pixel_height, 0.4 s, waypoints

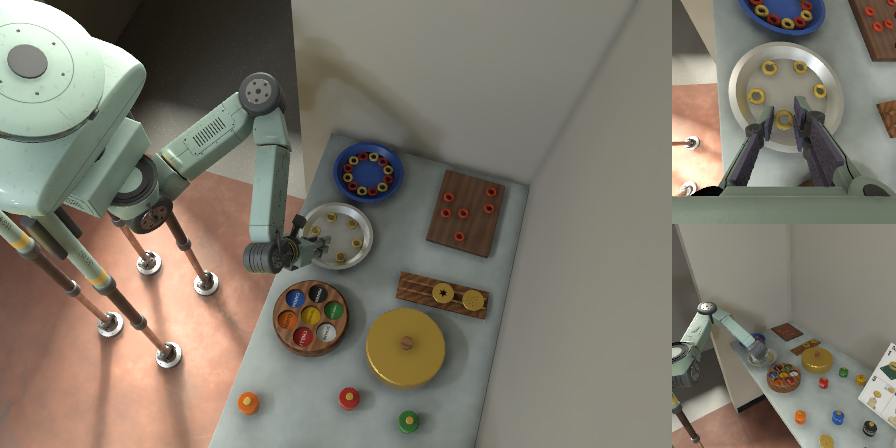R -35 1419 641, 46 74 49, 86 -22 -47, 25. Base. Camera 1473, 1 90 44, 100 -1 0

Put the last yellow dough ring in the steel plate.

R316242052500499501499 B500500500
